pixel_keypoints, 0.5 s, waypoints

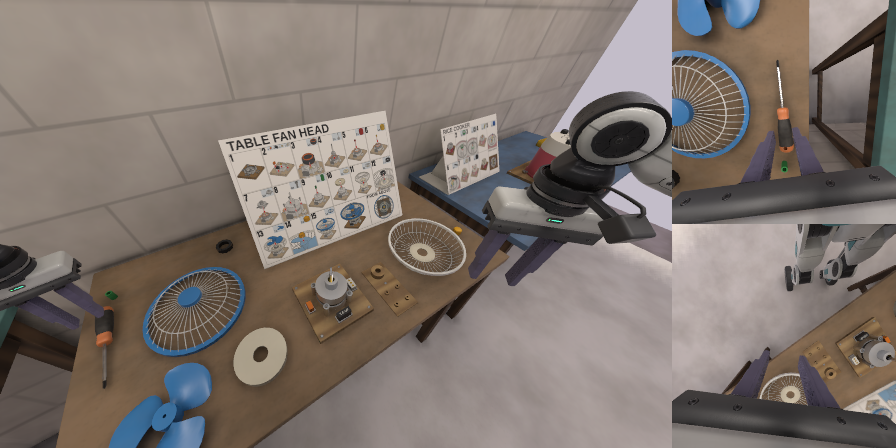R 288 90 410, 0 73 68, -97 -17 17, 53. L -564 208 504, 0 73 68, -79 42 -44, 32. Base. Camera 574, 0 -73 -68

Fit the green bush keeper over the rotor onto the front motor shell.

R695501501 L215545626241602603271580610 B500500500
